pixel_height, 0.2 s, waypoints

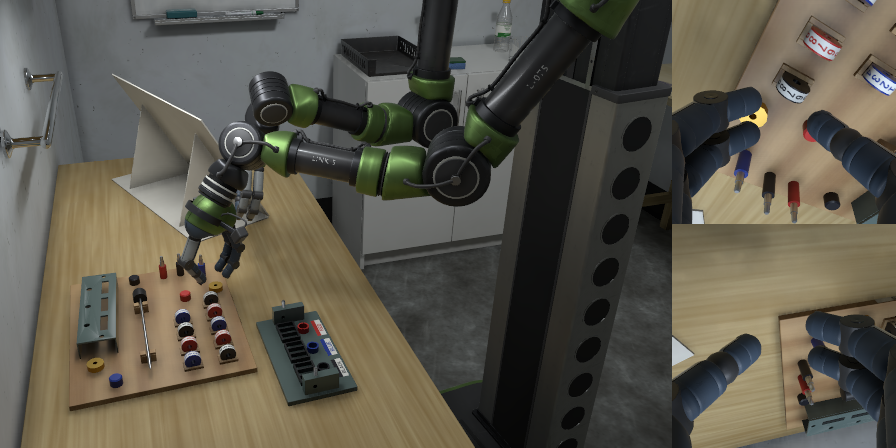R -178 601 1194, -17 95 -28, 36 -20 -91, 27, tips 0 -23 146, 12 21 146, -12 22 146. L -211 632 1014, -7 99 8, -73 1 -68, 27, tips 0 23 145, 12 -22 147, -12 -22 147. Base. Camera 710, 0 47 88, 100 -1 0

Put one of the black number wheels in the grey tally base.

R242209109500500500501t500500500i500500500m500500500 L208275066501509497501t500500500i500500500m500500500 B500500500
